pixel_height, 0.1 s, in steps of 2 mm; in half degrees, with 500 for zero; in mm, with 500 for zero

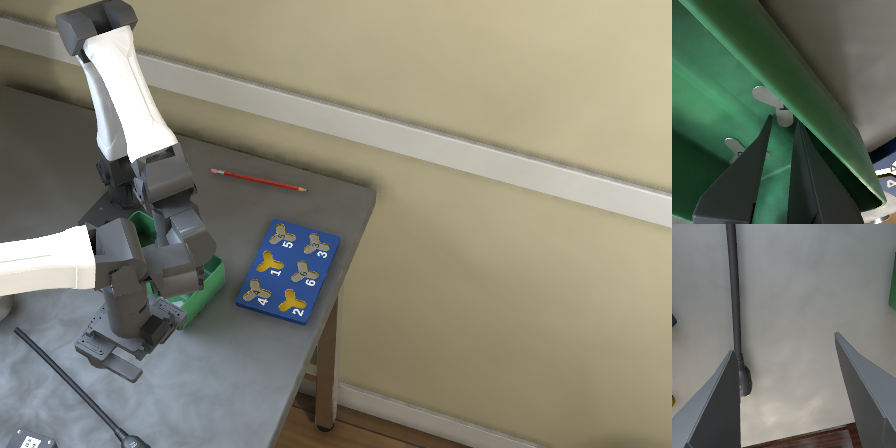R -285 1334 820, -2 100 -2, 50 3 86, 75. L -202 1422 1002, 4 99 -17, 99 -3 10, 19. Camera 2262, 2 79 62, 100 -3 0

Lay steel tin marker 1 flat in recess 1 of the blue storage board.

R110341464 L184275419500500500501
